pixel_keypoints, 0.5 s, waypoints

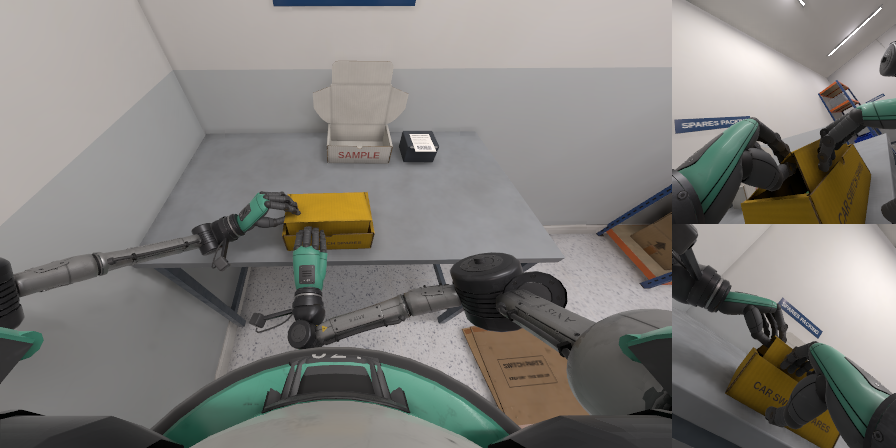R -78 60 587, -2 -30 95, -2 -95 -30, 61, tips 15 8 125, 21 83 125, 4 85 125, -12 86 122, -28 88 109. L -109 -28 588, 85 3 52, -35 77 53, 2, tips 18 -36 124, 21 -52 125, 8 -53 123, -12 -51 119, -27 -51 109. Base. Head 0 52. Camera 1417, 0 -60 -80

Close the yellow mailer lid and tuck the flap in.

R464565501470554502468508499t500500500i500508499m500503500r500500500l500499500 L410480501457487499459481506t505461477i498520490m496513493r501501500l500500500 B500500500 E499500
